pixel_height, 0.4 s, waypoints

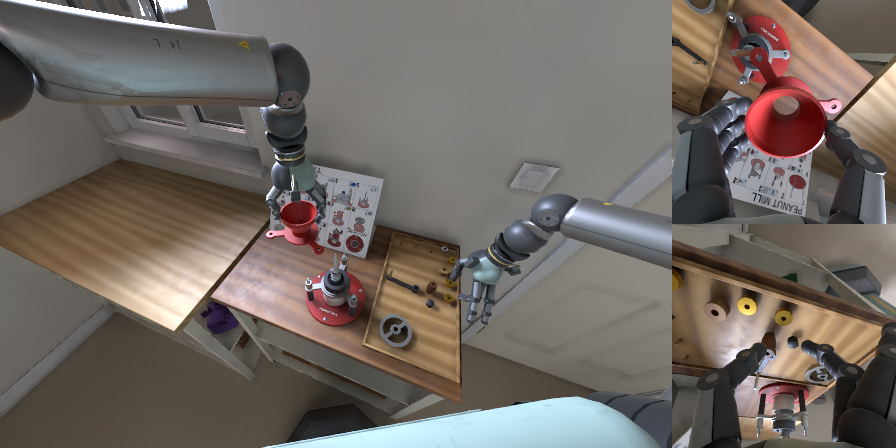R 364 602 335, -26 97 1, 3 1 -100, 40, tips 0 -30 145, 23 102 129, 0 28 147, -23 102 129. L -91 375 410, 0 100 1, -99 0 -11, 85, tips 0 54 145, 23 -43 147, 0 -49 147, -23 -43 147. Base. Camera 699, 0 71 70, 100 0 0

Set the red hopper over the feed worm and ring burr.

R458286096500500500501t500500500i500500500m500501500r500500500 L327220345500500500485t500476499i500511499m500516499r500514499 B500500500
